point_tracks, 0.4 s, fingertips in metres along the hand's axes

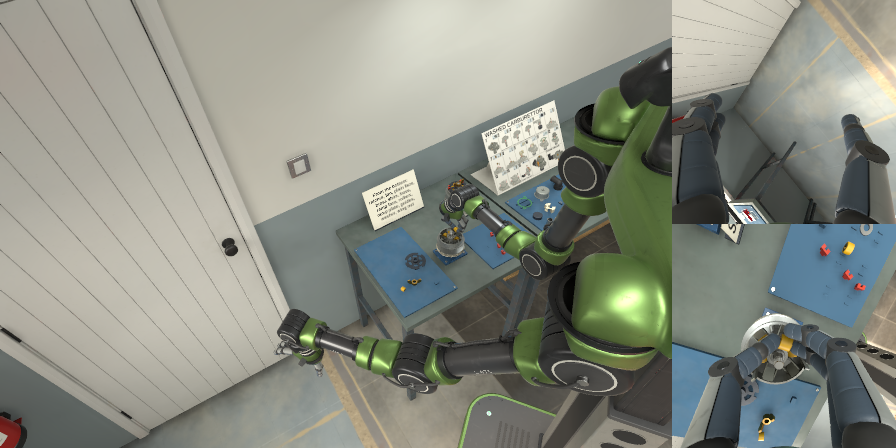R 478 10 1617, 39 55 74, 77 26 -59, 6, tips 0 -13 146, 12 9 146, -12 13 147. L -114 424 1260, -29 51 81, 86 52 -1, 126, tips 0 75 145, 12 -74 147, -12 -74 147. Base. Camera 2184, -15 -69 -71
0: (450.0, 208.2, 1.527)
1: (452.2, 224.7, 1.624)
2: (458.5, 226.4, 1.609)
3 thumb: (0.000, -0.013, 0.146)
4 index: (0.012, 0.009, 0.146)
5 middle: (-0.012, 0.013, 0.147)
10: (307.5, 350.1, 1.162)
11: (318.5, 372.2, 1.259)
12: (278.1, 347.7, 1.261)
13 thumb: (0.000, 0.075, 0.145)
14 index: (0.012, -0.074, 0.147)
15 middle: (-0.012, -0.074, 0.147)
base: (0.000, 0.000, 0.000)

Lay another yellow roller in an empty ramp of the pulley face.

0: (450.2, 211.0, 1.535)
1: (452.6, 227.0, 1.632)
2: (458.4, 228.7, 1.618)
3 thumb: (0.000, -0.011, 0.146)
5 middle: (-0.012, 0.011, 0.146)
10: (307.5, 350.2, 1.162)
11: (318.5, 372.3, 1.259)
12: (278.1, 347.7, 1.261)
